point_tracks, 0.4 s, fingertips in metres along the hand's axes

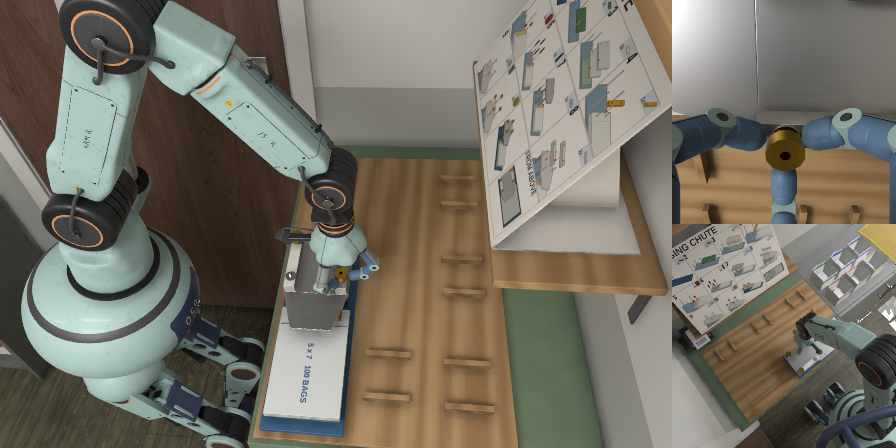R 10 97 1010, 6 64 76, 56 -66 50, 27, tips 0 -21 133, 19 11 133, -18 11 133. Base. Camera 932, -6 -65 -76
0: (336.3, 234.9, 0.918)
1: (333.0, 285.6, 0.998)
2: (347.5, 267.3, 1.022)
3 thumb: (0.000, -0.021, 0.133)
4 index: (0.019, 0.011, 0.133)
5 middle: (-0.018, 0.011, 0.133)
base: (0.000, 0.000, 0.000)

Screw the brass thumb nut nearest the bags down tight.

0: (336.2, 234.9, 0.918)
1: (344.3, 286.6, 0.996)
2: (336.5, 266.7, 1.025)
5 middle: (-0.018, 0.010, 0.132)
